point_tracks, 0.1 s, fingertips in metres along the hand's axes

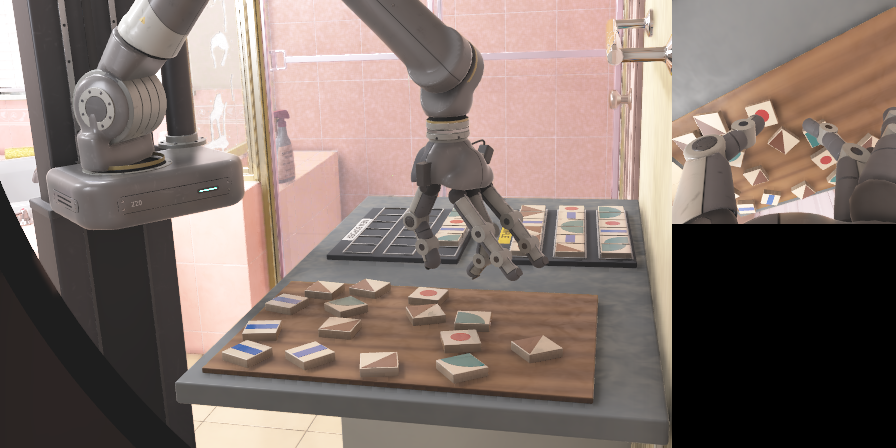R 169 50 1281, 7 96 25, 70 13 -70, 52, tips 0 -39 176, 30 124 157, 0 36 178, -30 123 158. Base. Camera 472, -6 -96 -26
0: (448.8, 176.4, 1.251)
1: (432.6, 253.8, 1.306)
2: (472.2, 261.8, 1.256)
3 thumb: (0.000, -0.039, 0.176)
4 index: (0.030, 0.124, 0.157)
5 middle: (0.000, 0.036, 0.178)
6 ring: (-0.030, 0.123, 0.158)
base: (0.000, 0.000, 0.000)

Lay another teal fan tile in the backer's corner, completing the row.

0: (450.2, 184.8, 1.201)
1: (434.5, 264.6, 1.258)
2: (472.8, 274.5, 1.203)
3 thumb: (0.000, -0.038, 0.176)
4 index: (0.030, 0.125, 0.157)
5 middle: (0.000, 0.037, 0.178)
6 ring: (-0.030, 0.125, 0.156)
